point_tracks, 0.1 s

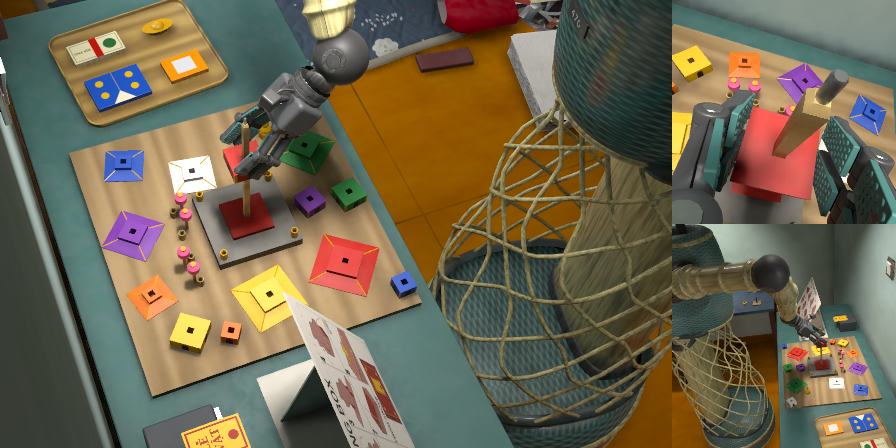R -149 -115 1577, -68 60 42, -38 -78 50, 57. Camera 1478, 7 -55 -83
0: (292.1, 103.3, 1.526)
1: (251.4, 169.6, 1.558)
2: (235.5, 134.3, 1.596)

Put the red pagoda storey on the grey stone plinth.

0: (291.3, 121.4, 1.566)
1: (251.4, 185.0, 1.598)
2: (236.3, 151.6, 1.635)
